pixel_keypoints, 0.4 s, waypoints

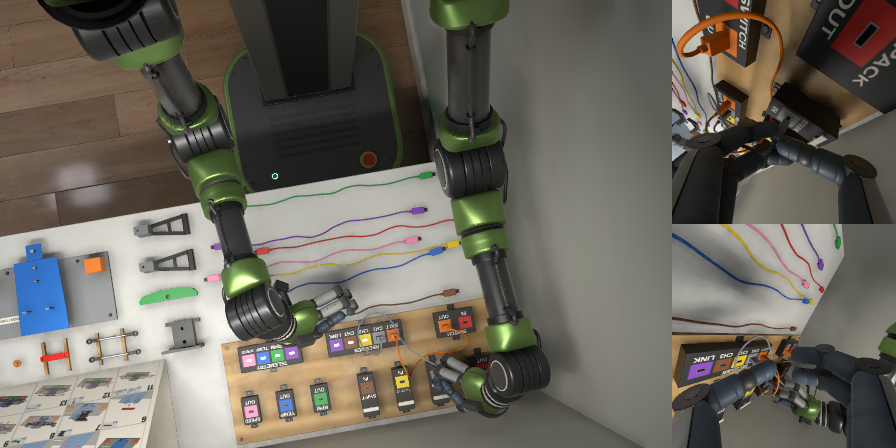R 22 158 1286, 79 -12 60, 40 -65 -65, 13, tips 0 -16 129, 12 15 131, -12 14 131. L 191 296 1322, -59 1 81, 43 85 31, 0, tips 0 2 126, 12 -13 135, -12 4 125. Base. Camera 1401, 0 -8 -100

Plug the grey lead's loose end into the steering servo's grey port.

R457647500506636502516618499t500500500i500500500m500500500 L644749516599735515595723515t500480481i500530479m500510493 B500500500
